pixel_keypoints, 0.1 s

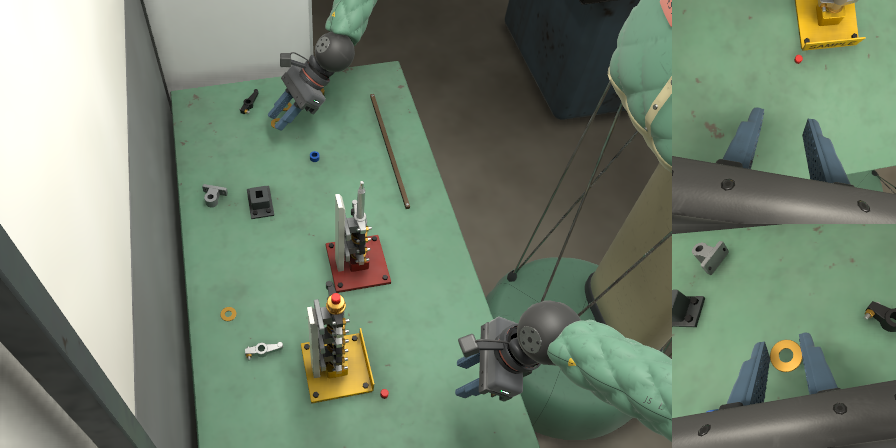R -137 -245 1592, -65 66 39, -44 -74 51, 31. L 209 247 1099, -42 47 78, 15 -81 57, 40. Base. Camera 1981, 0 -58 -82

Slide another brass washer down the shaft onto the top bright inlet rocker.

R477276462447344464440326462 L673691500628701500626753500 B500500500
